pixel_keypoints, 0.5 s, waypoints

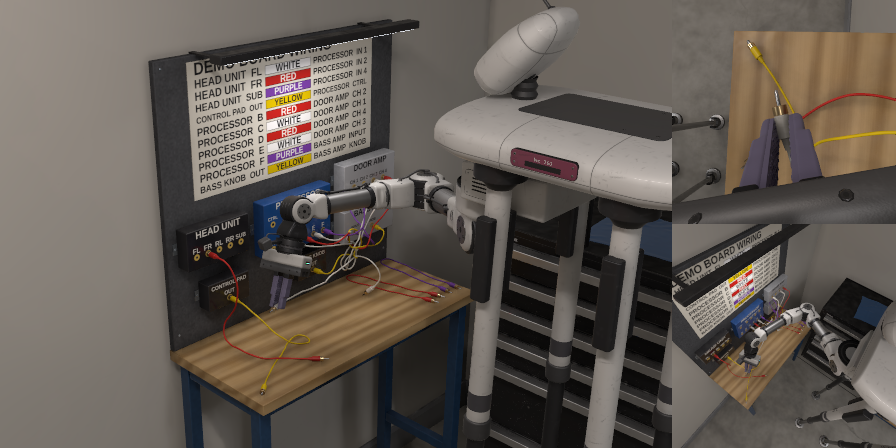R -137 186 2093, -20 98 -1, -88 -18 45, 11. Camera 1117, 0 -93 -38

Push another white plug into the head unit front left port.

R443549484435625485428622483
